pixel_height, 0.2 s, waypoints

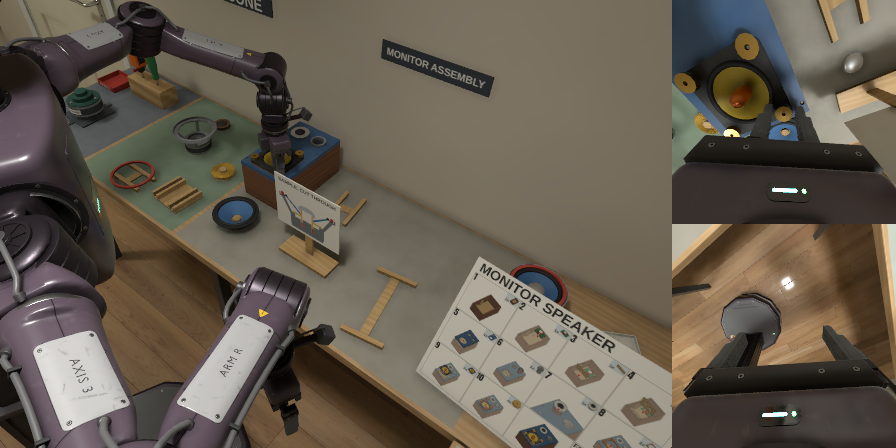R -85 787 362, 0 100 0, 45 0 -89, 110. L -141 833 1032, 0 100 0, 38 0 -93, 32. Base. Camera 979, 1 71 70, 100 -2 0

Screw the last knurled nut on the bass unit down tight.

R276395193500500500500 L277166147500442500500 B500500500
